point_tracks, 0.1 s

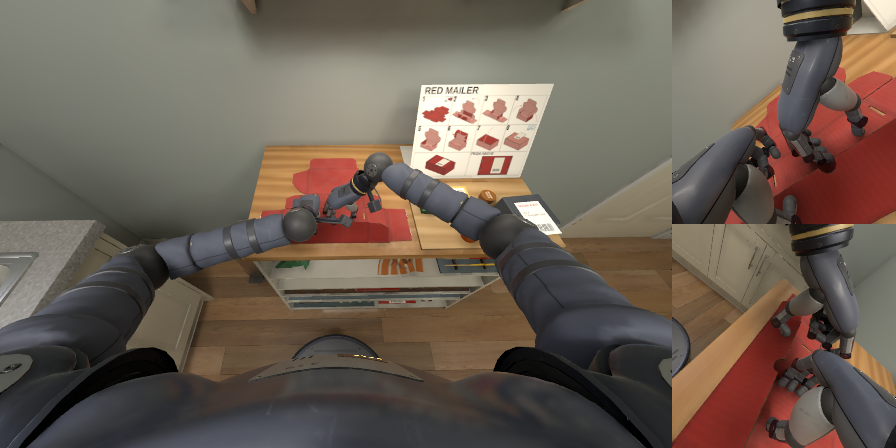R 21 -18 724, 9 54 84, -100 6 7, 41, tips 15 19 125, 21 74 125, 4 76 125, -12 76 122, -27 78 109. L -64 -17 700, 0 40 92, 1 92 -40, 32, tips 15 -14 108, 16 -79 109, 6 -44 74, -10 -40 66, -22 -39 60. Base. Head 0 57. Camera 1496, 0 -55 -84
0: (338.4, 193.5, 0.623)
1: (350.9, 216.9, 0.722)
2: (332.0, 218.1, 0.726)
3: (0.015, 0.019, 0.125)
4: (0.021, 0.074, 0.125)
5: (0.004, 0.076, 0.125)
6: (-0.012, 0.076, 0.122)
7: (-0.027, 0.078, 0.109)
10: (310.5, 198.5, 0.590)
11: (314.2, 225.3, 0.690)
12: (314.6, 210.1, 0.710)
13: (0.015, -0.014, 0.108)
14: (0.016, -0.079, 0.109)
15: (0.006, -0.044, 0.074)
16: (-0.010, -0.040, 0.066)
17: (-0.022, -0.039, 0.060)
base: (0.000, 0.000, 0.000)
head: (-0.002, 0.998)

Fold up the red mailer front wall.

0: (337.9, 196.4, 0.637)
1: (352.7, 218.9, 0.734)
2: (331.3, 220.6, 0.740)
3: (0.015, 0.018, 0.124)
4: (0.022, 0.091, 0.126)
5: (0.004, 0.079, 0.127)
6: (-0.012, 0.075, 0.122)
10: (309.4, 198.0, 0.597)
11: (313.2, 224.2, 0.698)
12: (313.6, 209.8, 0.718)
13: (0.016, -0.016, 0.108)
14: (0.015, -0.079, 0.109)
17: (-0.021, -0.039, 0.060)
